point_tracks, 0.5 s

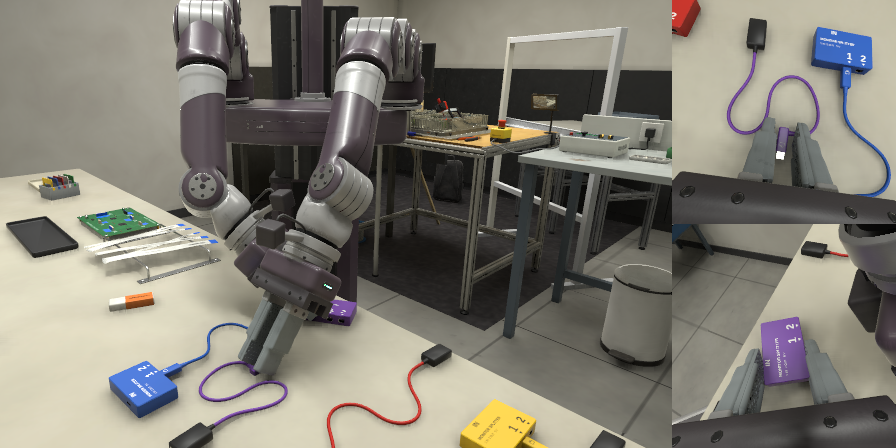R -27 109 689, 72 69 3, -26 31 -91, 44. L -89 156 562, -43 89 -15, -71 -23 66, 21. Camera 344, 1 -95 -31
0: (255.8, 241.2, 0.686)
1: (322.8, 289.0, 0.718)
2: (309.6, 309.1, 0.660)
10: (303.4, 263.8, 0.580)
11: (248.6, 349.5, 0.575)
12: (269.6, 363.7, 0.548)

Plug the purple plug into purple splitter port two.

0: (256.2, 241.5, 0.686)
1: (322.0, 291.1, 0.714)
2: (310.7, 308.1, 0.665)
10: (303.2, 262.4, 0.580)
11: (249.6, 348.9, 0.573)
12: (268.1, 361.4, 0.549)
